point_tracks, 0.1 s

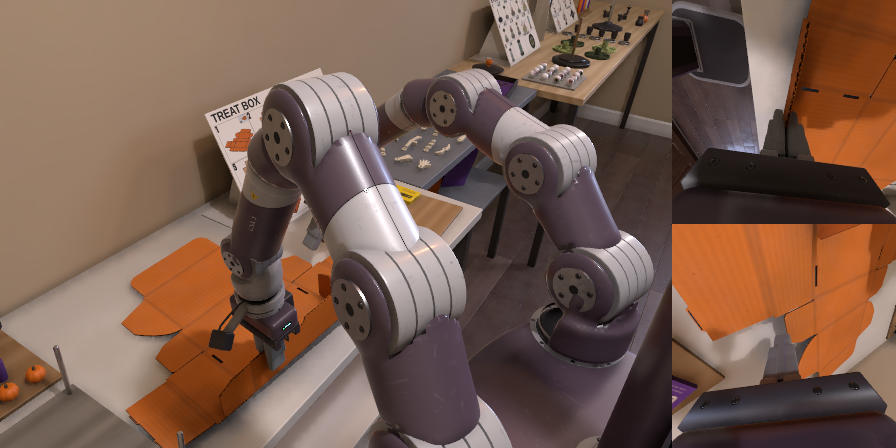R -48 36 1143, -42 87 27, -60 -3 -80, 0. L -99 206 892, 5 78 63, -74 -39 54, 7. Base. Camera 1526, 4 -84 -53
0: (335.7, 187.5, 1.111)
1: (313.8, 241.0, 1.151)
2: (307.5, 240.9, 1.135)
10: (261.2, 302.4, 0.817)
11: (265.6, 351.4, 0.899)
12: (277.5, 360.3, 0.885)
base: (0.000, 0.000, 0.000)

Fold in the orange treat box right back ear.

0: (336.6, 204.3, 1.147)
1: (312.2, 255.1, 1.182)
2: (306.2, 254.7, 1.166)
10: (260.1, 302.4, 0.814)
11: (266.8, 352.2, 0.896)
12: (275.8, 358.8, 0.885)
